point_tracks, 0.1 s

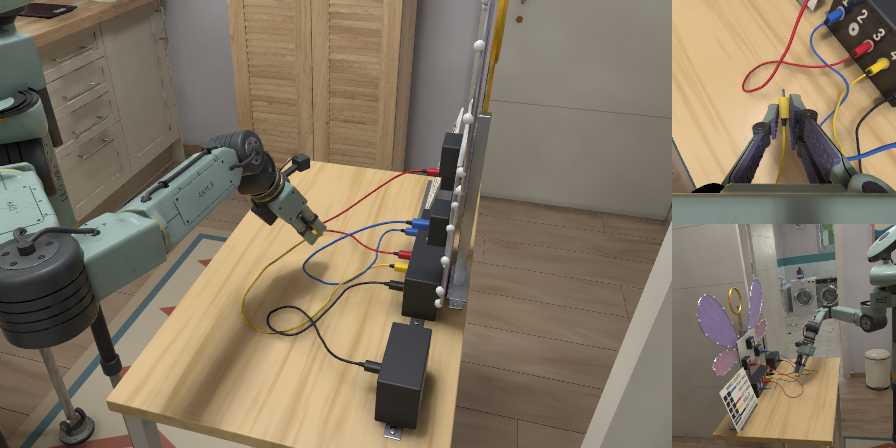R -49 9 1049, 43 47 77, 66 42 -62, 13. Base. Camera 675, 1 -83 -55
0: (276.0, 195.1, 0.956)
1: (303.3, 223.9, 1.059)
2: (314.4, 231.3, 1.039)
base: (0.000, 0.000, 0.000)

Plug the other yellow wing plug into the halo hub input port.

0: (270.5, 167.7, 0.932)
1: (305.2, 203.5, 1.025)
2: (310.7, 208.5, 1.011)
